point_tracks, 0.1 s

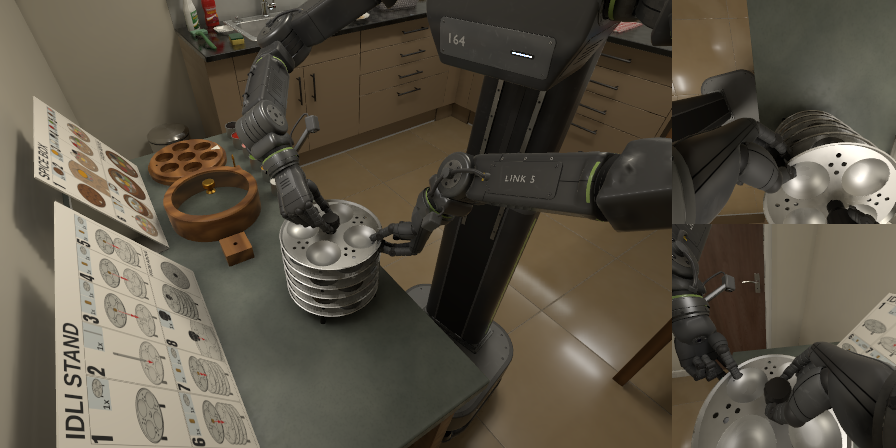R -13 -5 668, 60 59 53, -1 67 -74, 18, tips 12 17 104, 13 57 106, 6 38 53, -9 36 47, -18 35 42. L 73 30 677, -87 9 48, -39 -72 -57, 0, tips 13 -32 103, 20 -42 103, 5 -43 104, -8 -32 49, -18 -35 43. Base. Camera 632, -2 -75 -67
0: (281.5, 175.7, 0.604)
1: (327.7, 213.4, 0.682)
2: (327.1, 227.7, 0.654)
3: (0.012, 0.017, 0.104)
4: (0.013, 0.057, 0.106)
5: (0.006, 0.038, 0.053)
6: (-0.009, 0.036, 0.047)
7: (-0.018, 0.035, 0.042)
10: (443.2, 234.5, 0.619)
11: (374.0, 235.9, 0.671)
12: (377.7, 243.6, 0.682)
13: (0.013, -0.032, 0.103)
14: (0.020, -0.042, 0.103)
15: (0.005, -0.043, 0.104)
16: (-0.008, -0.032, 0.049)
17: (-0.018, -0.035, 0.043)
base: (0.000, 0.000, 0.000)

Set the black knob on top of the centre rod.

0: (282.9, 170.5, 0.617)
1: (328.6, 216.2, 0.677)
2: (325.4, 224.6, 0.661)
3: (0.013, 0.029, 0.102)
4: (0.014, 0.045, 0.102)
6: (-0.009, 0.036, 0.046)
7: (-0.018, 0.034, 0.043)
10: (443.1, 234.7, 0.619)
11: (373.8, 235.9, 0.671)
12: (377.4, 243.7, 0.682)
13: (0.015, -0.058, 0.090)
14: (0.017, -0.032, 0.098)
15: (0.004, -0.031, 0.097)
16: (-0.008, -0.033, 0.049)
